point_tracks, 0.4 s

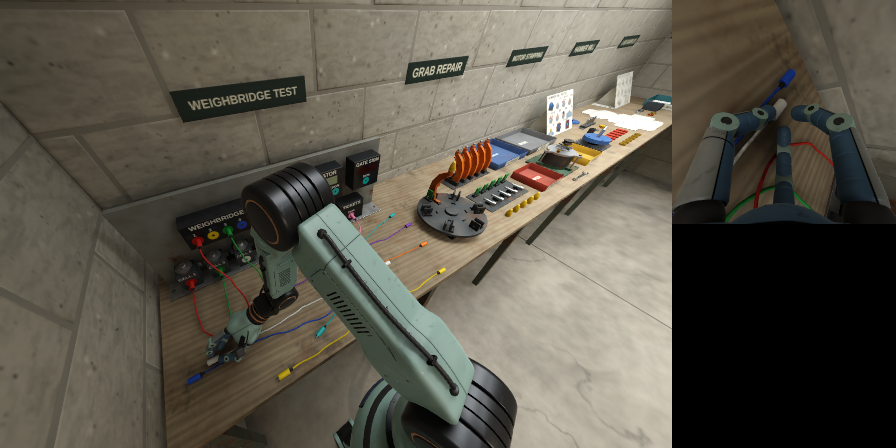R -325 353 620, -71 70 10, -68 -72 16, 21, tips 0 -19 147, 16 9 146, -16 9 147. Base. Camera 1567, 0 -72 -69
0: (246.7, 322.3, 0.607)
1: (222.1, 356.5, 0.617)
2: (213.3, 344.5, 0.623)
3: (0.000, -0.019, 0.147)
4: (0.016, 0.009, 0.146)
5: (-0.016, 0.009, 0.147)
base: (0.000, 0.000, 0.000)

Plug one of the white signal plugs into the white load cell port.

0: (248.5, 326.6, 0.618)
1: (224.4, 360.1, 0.628)
2: (215.6, 348.1, 0.634)
3: (0.000, -0.020, 0.147)
5: (-0.015, 0.009, 0.147)
